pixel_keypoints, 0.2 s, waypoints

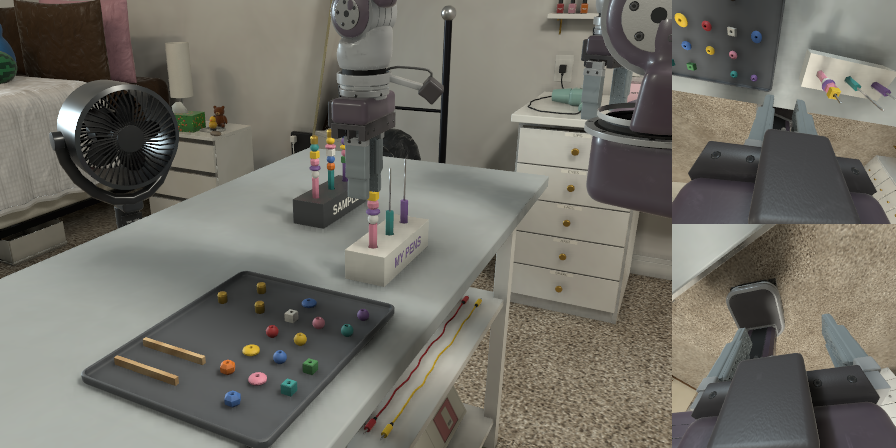R 463 -199 1104, 1 94 35, 72 -25 65, 94. L 39 -52 867, 2 93 35, 47 -32 82, 27. Base. Camera 1206, -1 -94 -35

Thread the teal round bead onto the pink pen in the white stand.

R775219500750334500780320500 L522358475530483477515500475 B500500500
